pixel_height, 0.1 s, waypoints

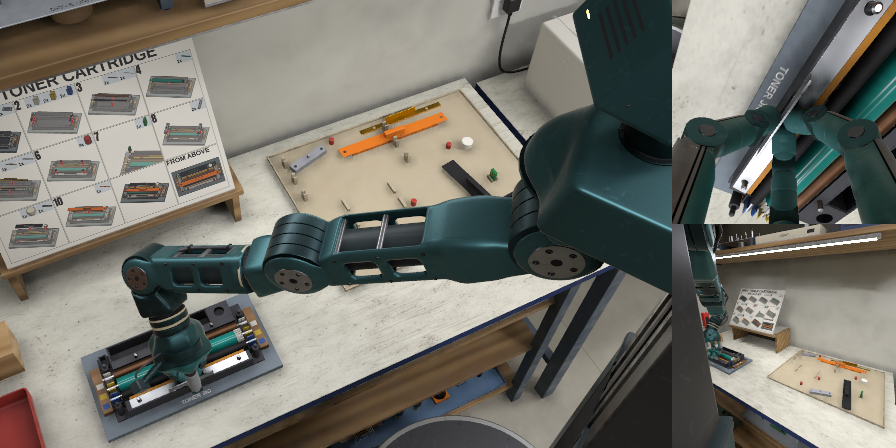R -217 1193 557, 4 100 -2, -45 4 89, 3, tips 0 -12 154, 8 5 152, -7 4 152. Base. Camera 1252, 2 80 60, 100 -3 0

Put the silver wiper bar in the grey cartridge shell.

R189376058500500500506t500497500i503502500m496502500 B500500500
